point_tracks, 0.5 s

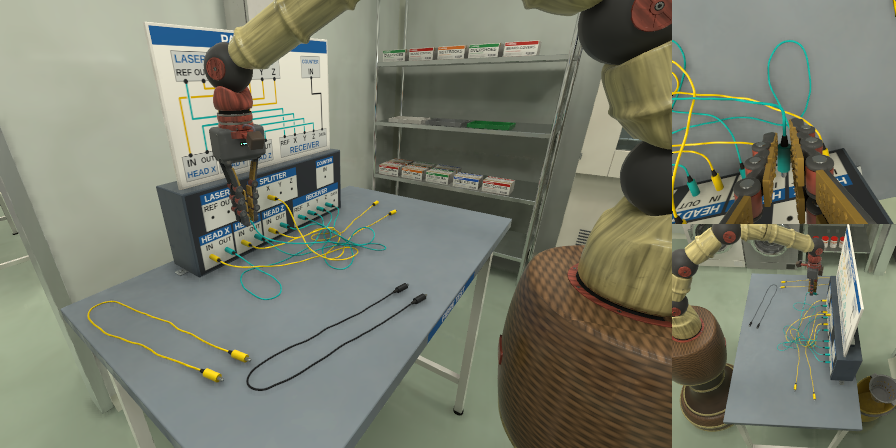R -186 -22 712, 1 90 43, -77 28 -58, 11. Base. Camera 418, -2 -92 -40
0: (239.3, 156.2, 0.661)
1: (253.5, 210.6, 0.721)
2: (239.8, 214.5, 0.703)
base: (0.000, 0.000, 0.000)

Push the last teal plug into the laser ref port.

0: (216.0, 160.9, 0.678)
1: (227.6, 214.2, 0.736)
2: (219.8, 217.1, 0.722)
